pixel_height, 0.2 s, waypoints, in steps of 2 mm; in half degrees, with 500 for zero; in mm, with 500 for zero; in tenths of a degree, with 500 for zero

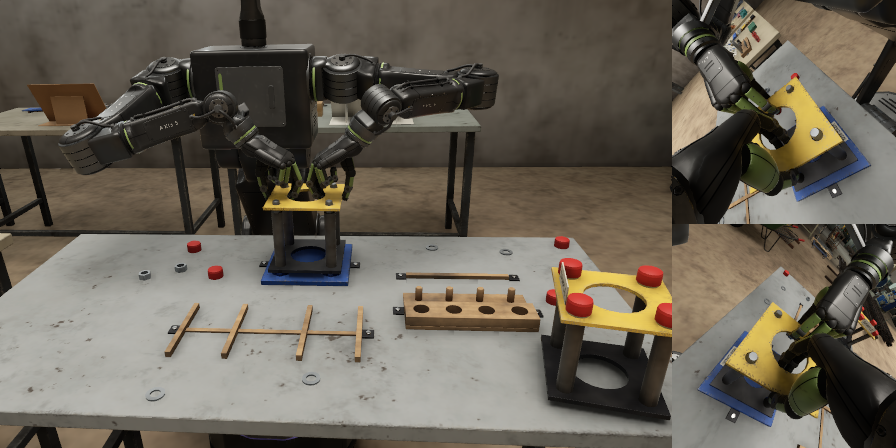R -135 383 1079, 0 100 0, 100 0 -7, 33, tips 15 21 124, 24 70 125, 7 69 126, -11 42 56, -22 41 51. L -17 384 1070, 0 100 0, 100 0 -7, 33, tips 15 -21 124, 23 -69 125, 6 -69 126, -10 -42 56, -22 -41 51. Base. Camera 1359, -1 39 92, 100 3 0

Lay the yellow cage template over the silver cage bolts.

R279198482500500500486t502521495i499490498m499490495r500500500l500500500 L333199481500500500485t502480496i500508498m499512495r500500500l501501501 B500500500
